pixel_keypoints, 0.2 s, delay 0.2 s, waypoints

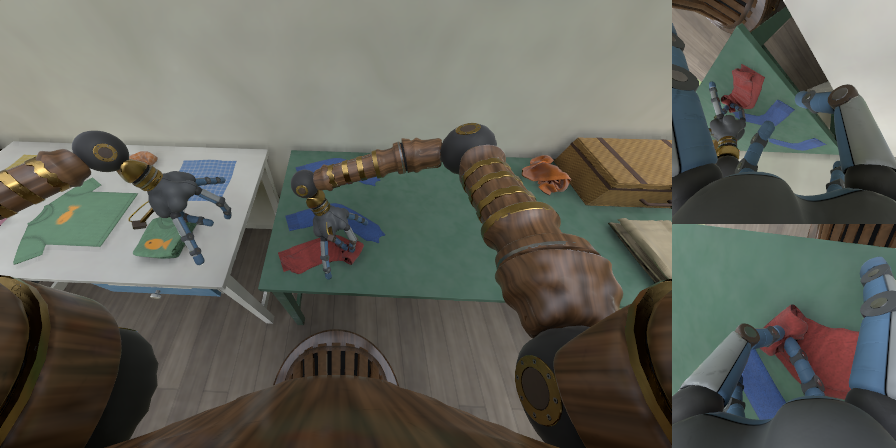R 44 84 797, 48 71 52, -69 -6 72, 3, tips 0 -12 179, 125 0 172, 0 10 178, -125 0 173. L -363 -17 681, 43 47 77, -90 30 32, 51, tips 0 35 179, 146 0 157, 0 -35 179, -146 0 158. Base. Head 0 56. Camera 1547, 0 -55 -83

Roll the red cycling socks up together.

R495496494516533484505531509t500486500i520500485m500515501r480500485 L343457500371496502390484498t500501500i500500500m500500499r500500500 B500500500
